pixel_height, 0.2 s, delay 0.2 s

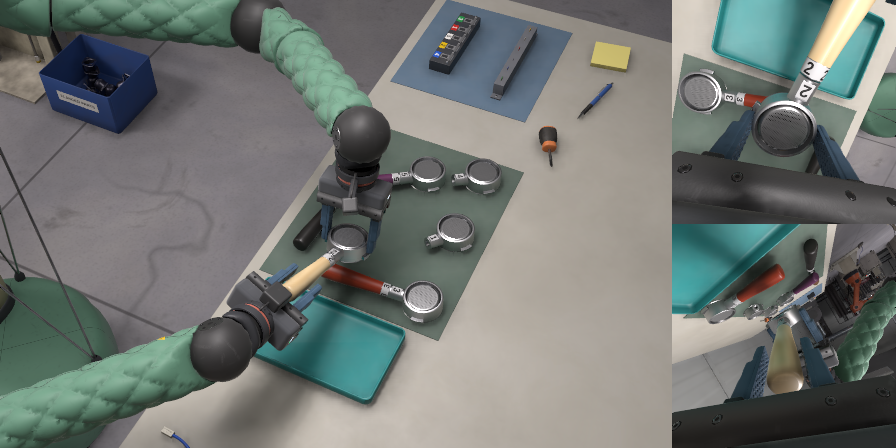R -91 1129 831, 50 34 79, -74 -31 60, 39. L -18 1165 947, -12 98 -18, -93 -4 37, 69. Camera 1291, -3 77 64, 100 3 0

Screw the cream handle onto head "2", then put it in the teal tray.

R301280163445463416500 L348236127500500500490
